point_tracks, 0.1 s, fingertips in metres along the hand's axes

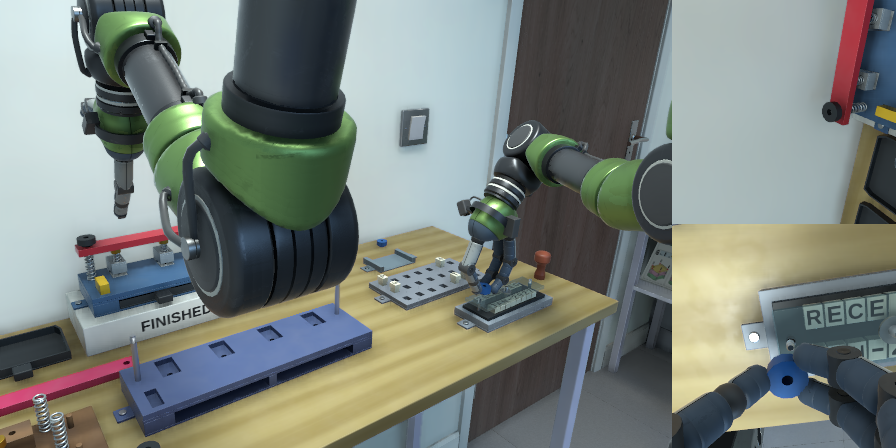R 251 101 901, -4 93 35, 85 -15 51, 13, tips 0 -16 145, 12 14 146, -12 14 147. L -316 -91 736, -49 28 82, 30 94 -14, 126, tips 0 75 145, 12 -74 147, -12 -74 147. Base. Camera 471, 2 -94 -34
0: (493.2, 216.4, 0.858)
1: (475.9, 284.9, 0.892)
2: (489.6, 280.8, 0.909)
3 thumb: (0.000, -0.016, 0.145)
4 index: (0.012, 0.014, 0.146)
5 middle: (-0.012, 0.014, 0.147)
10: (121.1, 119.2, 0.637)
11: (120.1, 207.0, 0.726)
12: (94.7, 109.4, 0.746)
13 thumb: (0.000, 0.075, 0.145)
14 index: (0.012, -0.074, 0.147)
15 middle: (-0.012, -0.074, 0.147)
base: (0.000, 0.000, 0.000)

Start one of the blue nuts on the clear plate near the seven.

0: (520.7, 209.5, 0.897)
1: (504.8, 273.5, 0.939)
2: (512.6, 270.9, 0.949)
3 thumb: (0.000, -0.002, 0.139)
4 index: (0.012, 0.003, 0.142)
5 middle: (-0.012, 0.003, 0.142)
10: (121.4, 119.2, 0.637)
11: (120.2, 207.0, 0.726)
12: (94.9, 109.4, 0.746)
